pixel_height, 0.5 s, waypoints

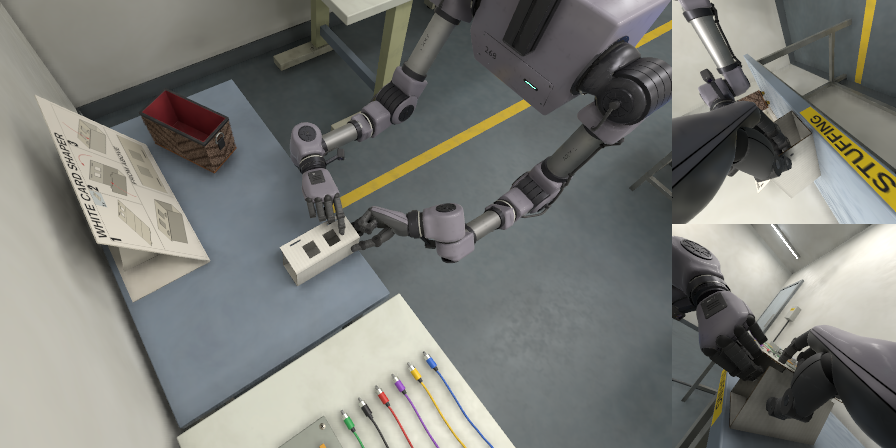R 26 859 472, 19 71 -67, 20 -70 -69, 32, tips 15 15 124, 24 81 126, 5 43 75, -11 40 66, -27 38 60. L 75 886 435, -78 30 -55, 54 -14 -83, 0, tips 11 -40 124, 21 -53 125, 5 -51 123, -12 -43 56, -28 -40 51. Base. Camera 935, 3 87 48, 100 -4 0

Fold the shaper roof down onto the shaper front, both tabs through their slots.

R334225077502500500492t500500501i499485499m500501500r500500500l500500500 L354245041500500498500t507475489i499514494m500507496r500500500l500500500 B500500500
